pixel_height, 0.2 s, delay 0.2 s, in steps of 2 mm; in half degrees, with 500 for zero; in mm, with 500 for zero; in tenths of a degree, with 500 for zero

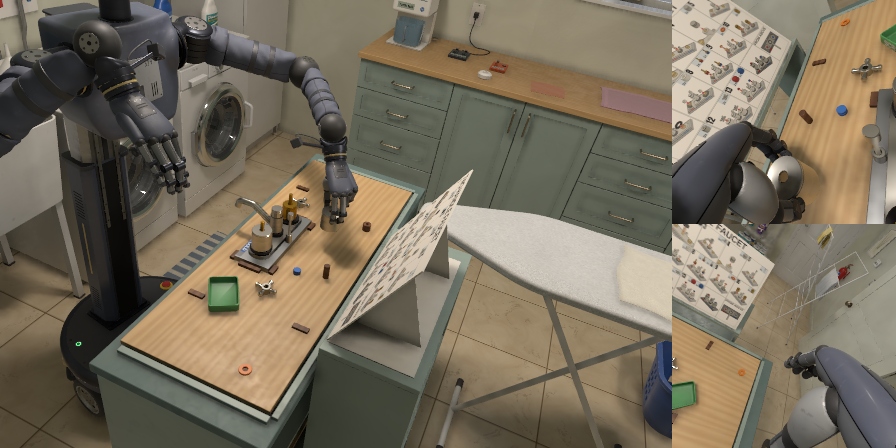R -250 516 827, 0 100 0, 83 0 -55, 96, tips 15 -12 123, 21 106 124, 4 106 125, -13 107 122, -28 104 102. L 88 808 1175, -1 100 0, -35 -1 94, 45, tips 15 -17 124, 24 -76 126, 6 -77 125, -10 -43 56, -22 -42 51. Base. Camera 1774, 7 58 81, 99 -12 0

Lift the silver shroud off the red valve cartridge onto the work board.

R158169629 L334230456500500499485t501483497i499509499m500510498r500500500l500500500 B500500500
